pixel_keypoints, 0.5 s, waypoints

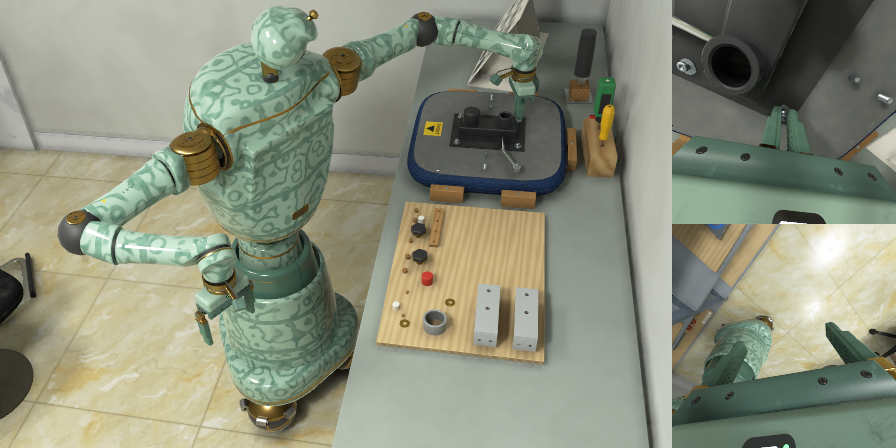R -232 215 1682, 5 75 66, -68 51 -52, 110. L 534 -324 2256, 6 75 66, -7 -66 75, 10. Base. Camera 1367, -6 -75 -66

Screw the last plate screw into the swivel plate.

R385589501415620500371672500 L684280502680331500682337503 B500500500
